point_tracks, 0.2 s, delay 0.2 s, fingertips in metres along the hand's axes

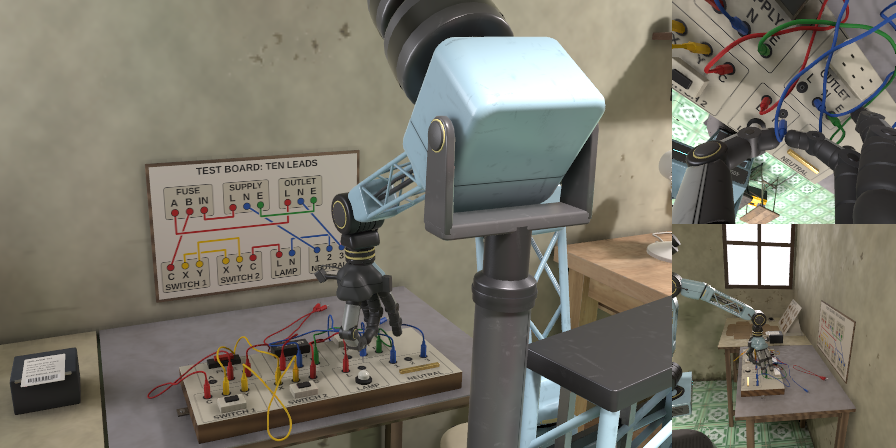R 58 244 1350, 6 97 24, 49 -24 84, 4, tips 0 -16 159, 30 96 176, 0 11 161, -30 95 176. Camera 1519, 0 -96 -27
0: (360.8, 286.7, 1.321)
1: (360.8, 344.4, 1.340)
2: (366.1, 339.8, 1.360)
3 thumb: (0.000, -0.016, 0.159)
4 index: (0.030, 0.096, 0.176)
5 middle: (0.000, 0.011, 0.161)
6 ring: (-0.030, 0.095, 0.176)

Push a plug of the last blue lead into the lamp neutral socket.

0: (365.0, 292.3, 1.323)
1: (361.6, 349.0, 1.346)
2: (365.9, 345.3, 1.362)
3 thumb: (0.000, -0.001, 0.148)
5 middle: (0.000, -0.012, 0.145)
6 ring: (-0.030, 0.096, 0.176)
